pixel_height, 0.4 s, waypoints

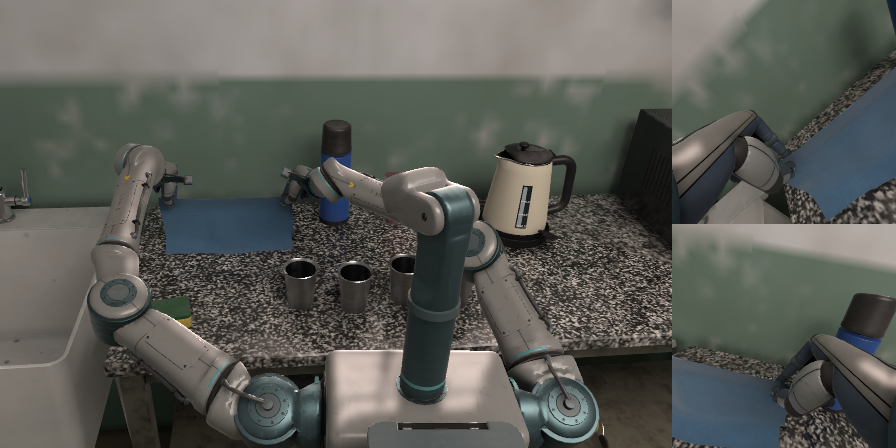R -96 681 1259, -51 82 24, 3 -26 96, 0, tips 16 37 122, 18 52 120, 7 34 78, -8 30 70, -17 31 62. L -351 679 1231, -1 97 26, 3 26 -97, 0, tips 15 -38 121, 17 -53 120, 7 -33 72, -8 -29 66, -17 -31 58. Camera 804, 2 51 86, 100 -3 0

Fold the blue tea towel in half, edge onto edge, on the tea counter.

R288179151534500499500t500506498i501494498m500499499r500500499l501500500 L174181152534510499500t500495498i501508497m500500500r500500499l500500500
